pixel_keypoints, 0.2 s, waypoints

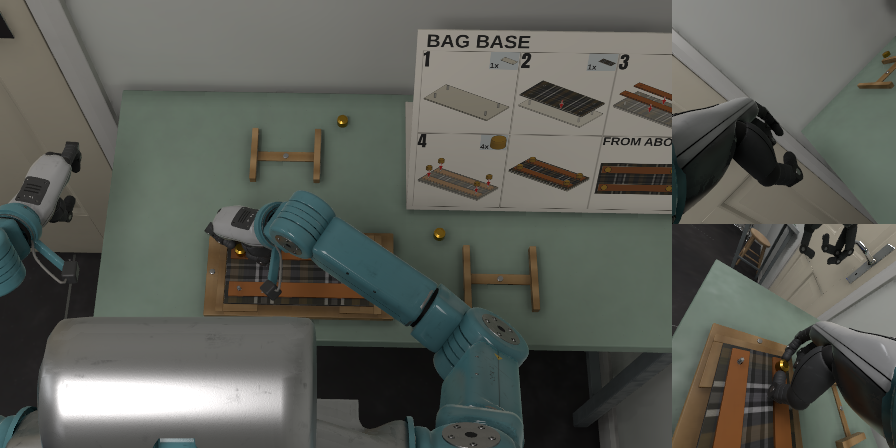R -139 39 1385, 0 39 92, -86 -48 21, 10, tips 18 30 106, 20 64 108, 7 45 69. L -375 -57 1321, 9 -3 100, -18 98 4, 19, tips 17 -23 106, 17 -70 108, 6 -43 74. Base. Camera 1310, -1 -39 -92

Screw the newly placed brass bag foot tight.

R399489499412542500402532499t492507499i507491498m500500499 L206436500237460500242416500t500500500i500500499m500500500 B500499500
